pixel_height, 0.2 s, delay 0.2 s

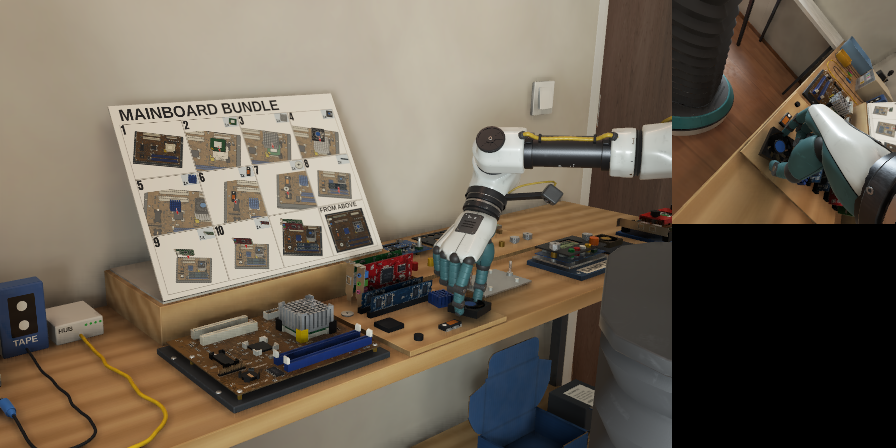R 209 403 1052, -1 100 0, -60 -1 -80, 29, tips 15 16 124, 15 76 125, 6 44 69, -9 41 61, -21 40 56. Base. Camera 432, 0 26 97, 100 -1 0

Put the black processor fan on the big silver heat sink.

R445264089500516500485t501515498i502485497m500500496r499500496l500501497 B500500500
